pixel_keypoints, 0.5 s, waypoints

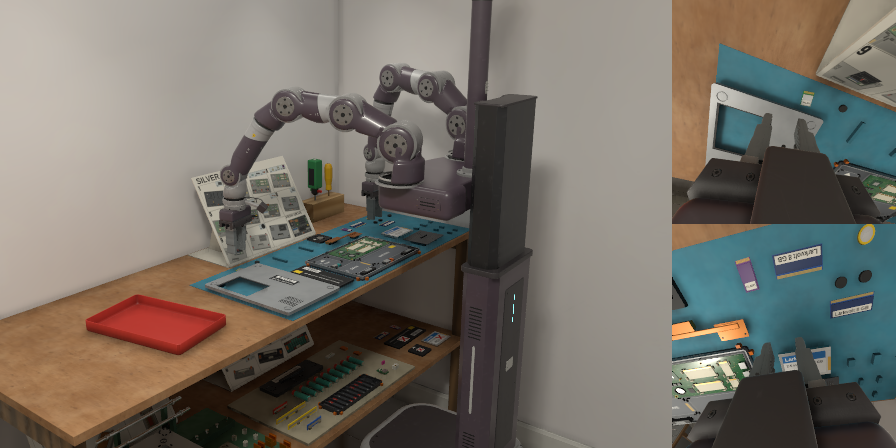R 136 -33 2521, 1 96 28, 62 -22 75, 32. L -294 70 2117, -1 95 30, 48 -26 84, 34. Base. Camera 785, 0 -95 -30

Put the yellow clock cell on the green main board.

R532425565528474565536469564 L399475500 B500500500
